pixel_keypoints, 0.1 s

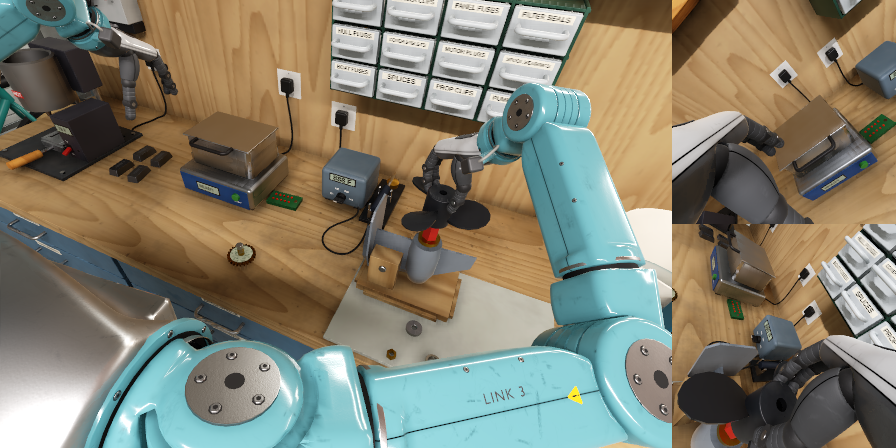R 185 -51 607, -3 72 70, -35 -66 66, 44, tips 16 16 125, 25 75 125, 6 75 125. L -353 -237 669, -4 72 69, -29 65 -70, 96, tips 15 12 123, 21 -106 124, 4 -106 125. Base. Camera 643, 4 -72 -69

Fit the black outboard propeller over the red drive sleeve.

R620382527609483533594456515t502529493i498485497m500485496 L293212500 B500500500
